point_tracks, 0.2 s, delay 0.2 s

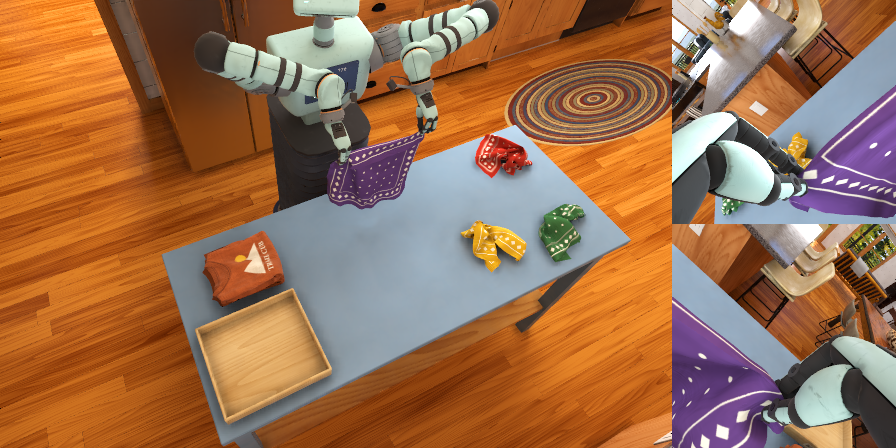R 17 -180 1248, -2 57 82, 33 78 -53, 0, tips 12 32 106, 19 43 106, 3 43 106. L 255 -274 1314, -3 56 82, -55 -70 46, 0, tips 14 -33 105, 18 -43 106, 3 -39 104. Base. Camera 2098, 3 -57 -82
0: (342.7, 126.2, 1.149)
1: (339.9, 155.9, 1.253)
2: (342.3, 160.9, 1.242)
3: (0.012, 0.032, 0.106)
4: (0.019, 0.043, 0.106)
5: (0.003, 0.043, 0.106)
10: (430.1, 97.0, 1.215)
11: (419.5, 127.5, 1.318)
12: (423.9, 131.7, 1.309)
13: (0.014, -0.033, 0.105)
14: (0.018, -0.043, 0.106)
15: (0.003, -0.039, 0.104)
base: (0.000, 0.000, 0.000)

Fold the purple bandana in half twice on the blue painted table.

0: (337.8, 120.0, 1.137)
1: (335.3, 150.4, 1.241)
2: (337.6, 155.5, 1.230)
3: (0.016, 0.060, 0.094)
4: (0.016, 0.026, 0.098)
5: (0.004, 0.034, 0.101)
10: (426.3, 92.3, 1.204)
11: (415.9, 123.4, 1.308)
12: (420.3, 127.5, 1.299)
13: (0.015, -0.059, 0.094)
14: (0.016, -0.027, 0.098)
15: (0.004, -0.033, 0.100)
